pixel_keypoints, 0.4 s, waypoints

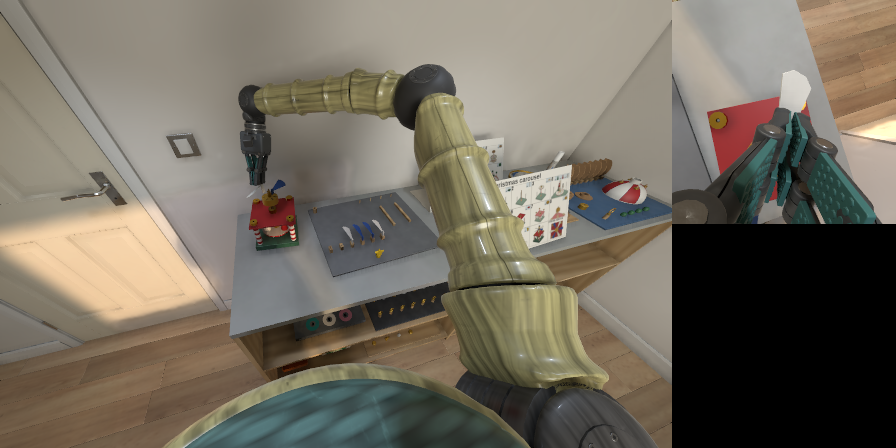R -264 -150 753, -10 92 39, -95 -20 23, 2. Base. Head -21 42. Camera 1488, 0 -74 -67

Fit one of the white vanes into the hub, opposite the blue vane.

R422387523424442523421440520 B500500500
